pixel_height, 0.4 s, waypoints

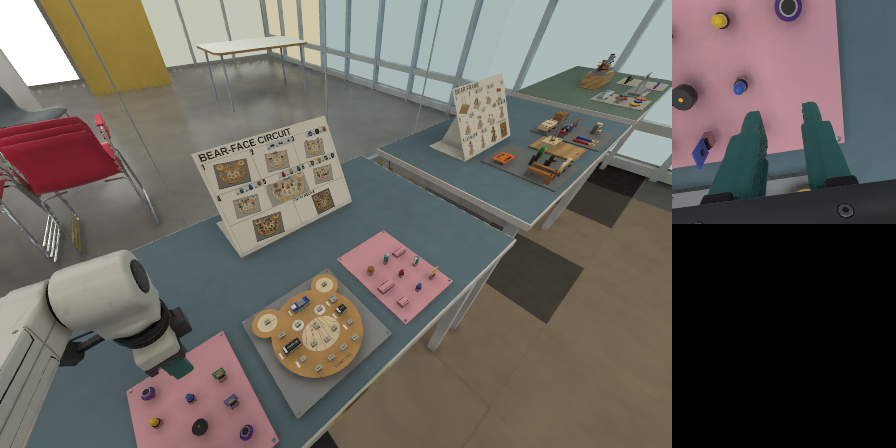R -278 497 186, -1 100 0, -63 0 78, 29. Base. Camera 584, 0 67 74, 100 0 0

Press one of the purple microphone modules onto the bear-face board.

R139383063499499501500 B500500500
